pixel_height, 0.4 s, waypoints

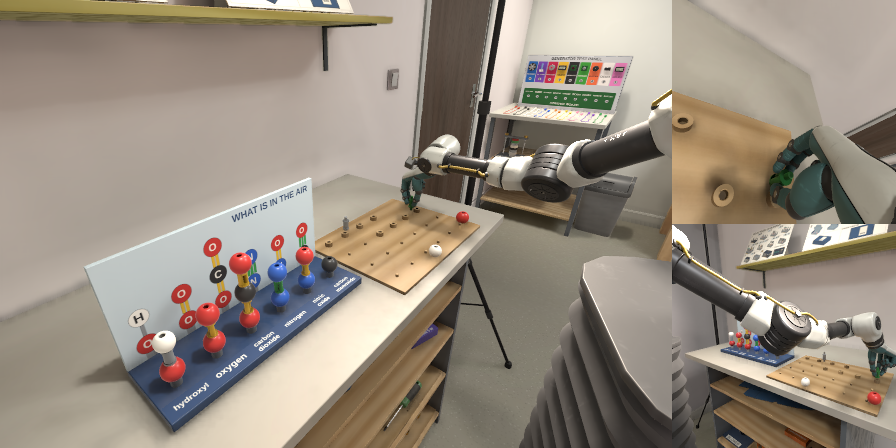R 239 478 1070, 0 100 0, -44 0 90, 12, tips 15 33 124, 23 59 125, 6 60 125, -10 40 64, -21 39 58. Base. Camera 520, -1 46 89, 100 2 0

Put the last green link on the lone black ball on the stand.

R410198054501500500488t501512496i499495498m500494498r500500496l501501496 B500500500
